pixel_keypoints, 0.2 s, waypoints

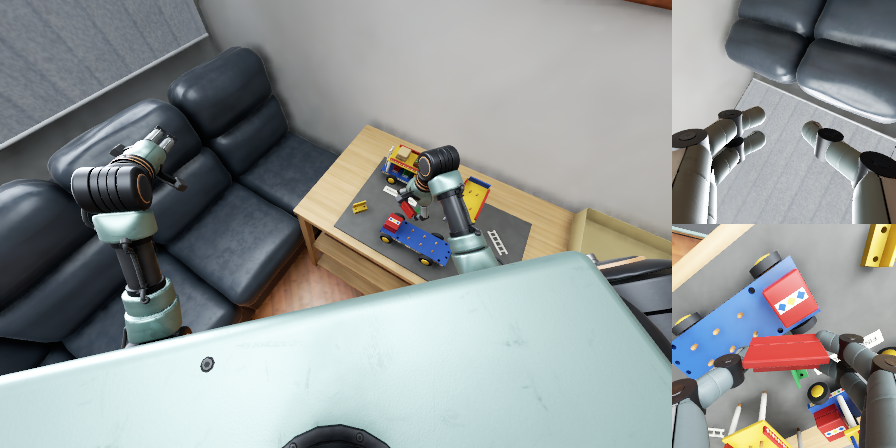R 245 -48 745, 1 41 91, -45 -81 38, 49, tips 0 -32 145, 12 34 147, -12 34 146. L -417 -180 521, -35 -54 76, -73 67 15, 31, tips 0 24 145, 12 -24 147, -12 -23 146. Base. Camera 1563, 0 -46 -89

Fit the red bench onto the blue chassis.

R592456492585491501571477486t500538483i500466489m500467489 L305410500316393499327374501t500500500i500500501m500500500 B500500500
